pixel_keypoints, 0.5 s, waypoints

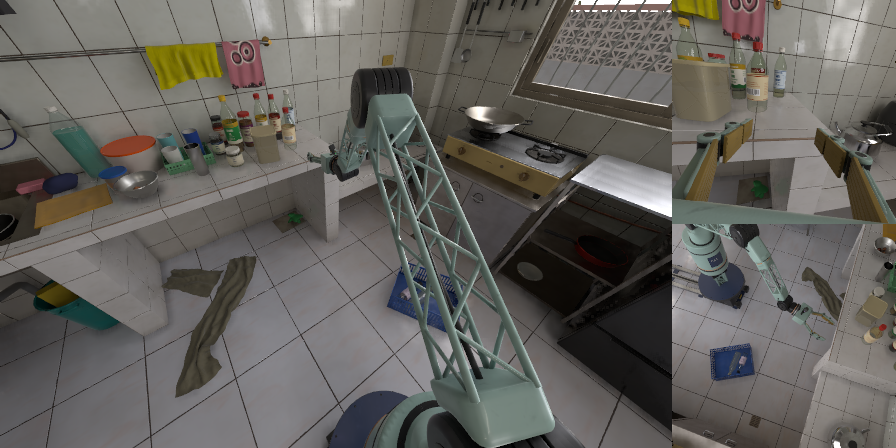R -83 -393 1255, -38 -46 80, 92 -23 30, 120. Base. Head -4 44. Camera 1450, 0 -72 -69

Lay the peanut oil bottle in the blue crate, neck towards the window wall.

R473384505452379491476371497
